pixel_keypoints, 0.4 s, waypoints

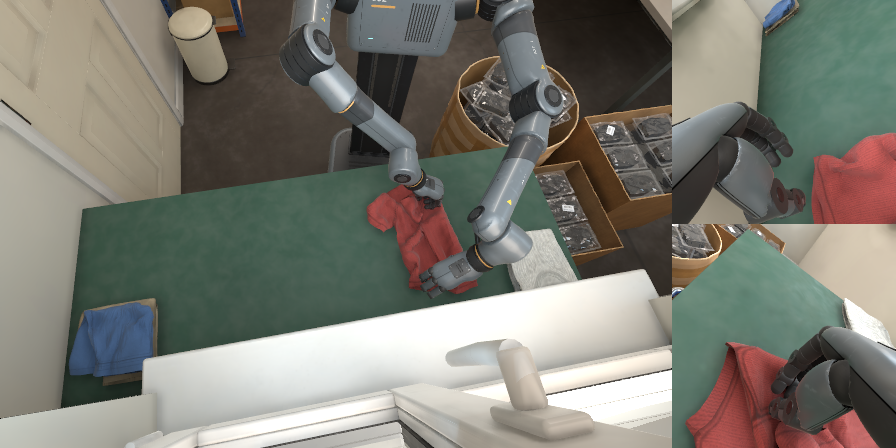R 271 -82 1067, -3 37 93, 100 8 0, 4, tips 17 36 123, 24 56 124, 6 57 124, -14 58 121. L 258 138 887, -1 37 93, 90 -41 17, 36, tips 17 -20 123, 26 -73 124, 6 -73 125, -15 -73 121. Base. Camera 974, 1 -38 -93

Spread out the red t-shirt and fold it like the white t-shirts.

R602429503585457503595458503t500500500i500501500m500500500r500500500 L613560500608570501588586499t500500500i500500501m500500500r500500500
